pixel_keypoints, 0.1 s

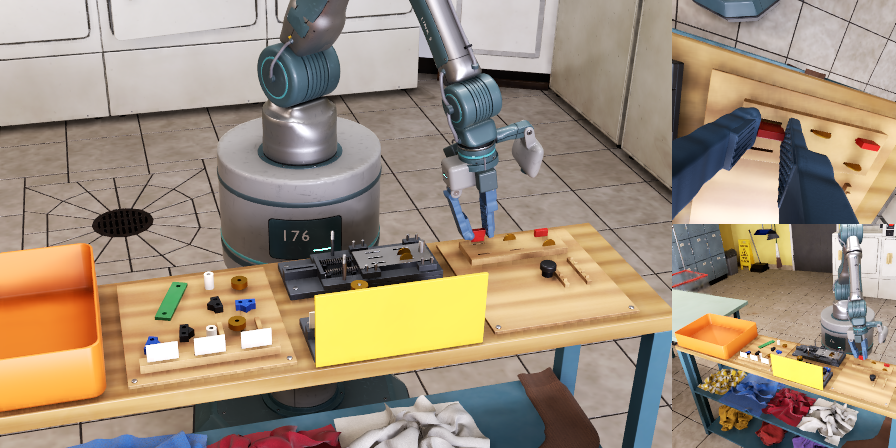R 262 8 1797, 16 84 51, 96 -26 13, 23. Base. Camera 1725, 0 -87 -48

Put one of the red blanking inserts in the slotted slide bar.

R629401490625494491645486491 B500500500
